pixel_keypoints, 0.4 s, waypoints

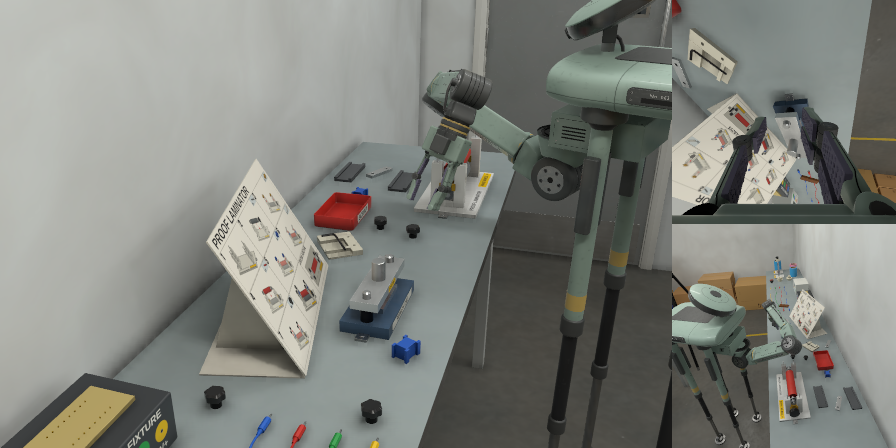R 191 -58 1467, -37 91 19, 79 42 -44, 45. Base. Camera 735, -3 -91 -41

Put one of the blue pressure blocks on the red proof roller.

R598441411565520411592535404 B500500500
